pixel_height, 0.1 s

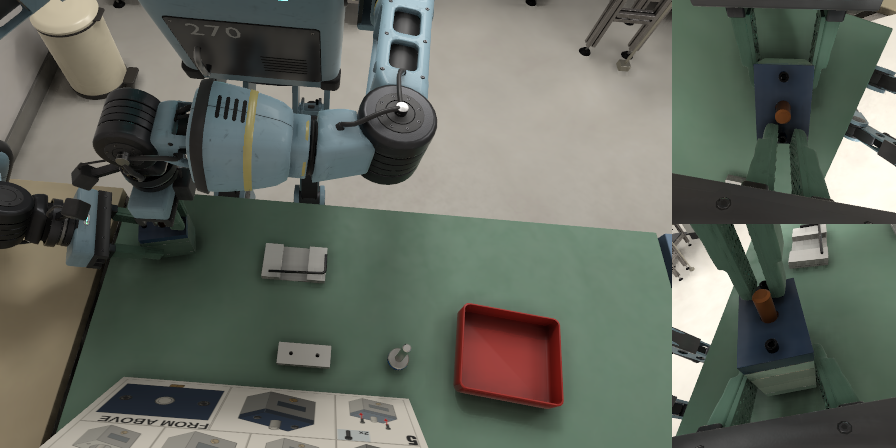R -259 709 336, 81 57 14, 17 0 -99, 48. L -211 655 346, 1 100 -1, 3 1 100, 13. Base. Camera 740, 5 89 46, 100 -5 0

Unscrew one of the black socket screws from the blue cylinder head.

R154236031500500500490 L177216085500558499500
